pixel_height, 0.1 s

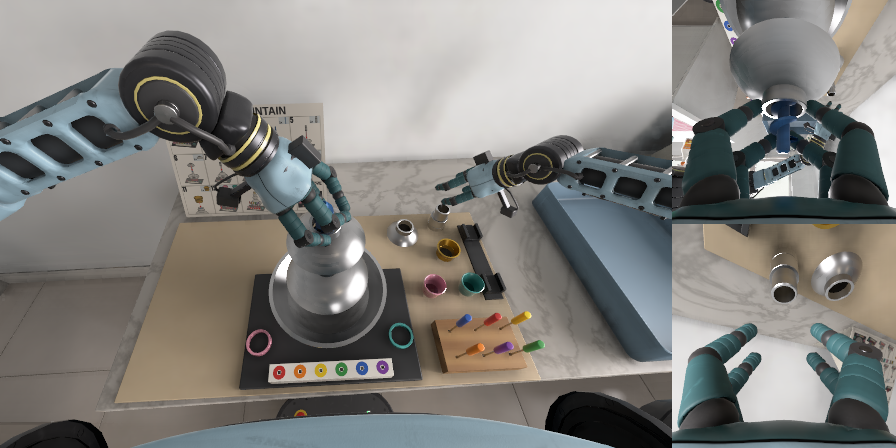R 287 480 456, -31 82 49, -84 0 -54, 55, tips 19 -35 131, 19 36 131, -19 34 131, -19 -35 131. L -4 296 226, 57 82 2, -5 1 100, 40, tips 18 28 131, 19 -28 131, -19 -8 126, -19 8 126. Base. Head -3 54. Camera 643, 0 81 59, 100 0 0

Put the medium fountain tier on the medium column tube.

R453187163500500500499t500500500i500500500m500500500 L332217344500500500485t500485496i500523493m500501499r500499499 B500500500 E499500
